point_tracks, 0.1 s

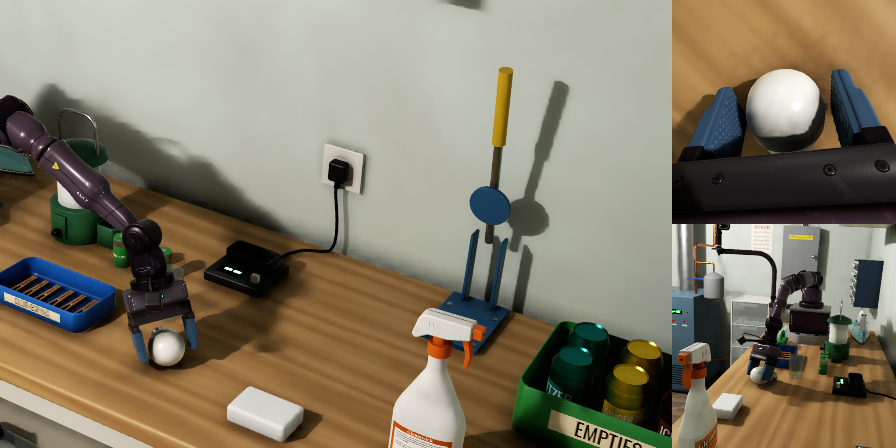R -269 197 1789, 20 97 13, -92 23 -30, 71. Camera 1062, 8 -88 -47
0: (149.9, 273.7, 1.773)
1: (193.7, 338.9, 1.803)
2: (138.6, 353.8, 1.775)

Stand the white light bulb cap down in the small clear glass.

0: (150.8, 274.0, 1.774)
1: (194.1, 339.3, 1.804)
2: (138.9, 353.8, 1.776)
